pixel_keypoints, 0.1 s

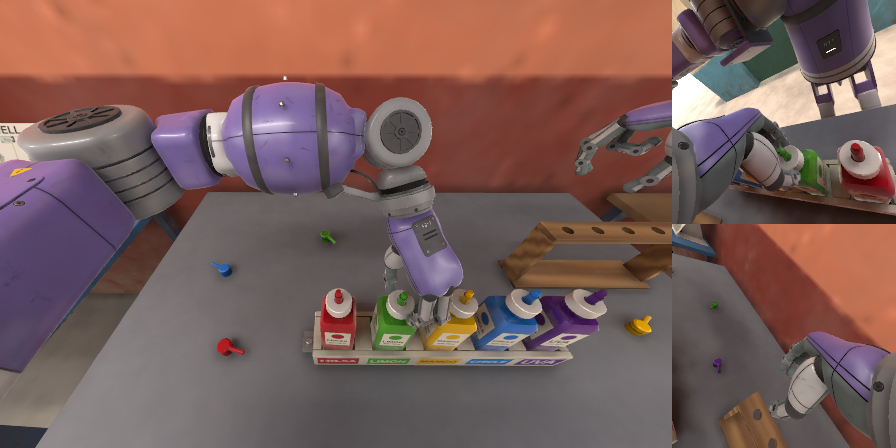R 442 -80 363, 0 71 71, -49 -61 62, 46, tips 15 16 124, 24 77 125, 6 77 125, -10 40 66. L 99 110 324, 0 70 71, -47 -63 62, 32, tips 19 -22 125, 23 -73 126, 5 -66 124, -10 -43 55. Base. Head 0 45. Camera 489, 0 -71 -71

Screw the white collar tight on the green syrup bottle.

R850301500794440505748413496t500500500i500500500r500500500 L592534500554587507582639492t499505500i500495500m500494500r500501502 B500500500
